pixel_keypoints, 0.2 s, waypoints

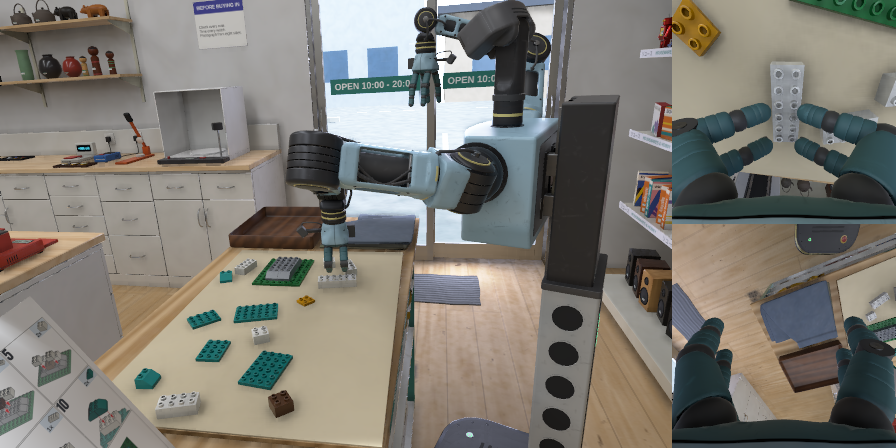R 270 -373 1378, 6 95 31, -53 29 -80, 112, tips 19 -66 131, 19 66 131, -19 66 131, -19 -66 131. L 3 120 1141, 6 95 31, 0 -31 95, 20, tips 19 18 109, 19 -18 109, -19 -18 109, -19 18 109. Base. Camera 518, -6 -95 -31

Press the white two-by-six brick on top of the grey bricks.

R588251500 L497502500500564503500576497t500500500i500500500m500501500r500500500
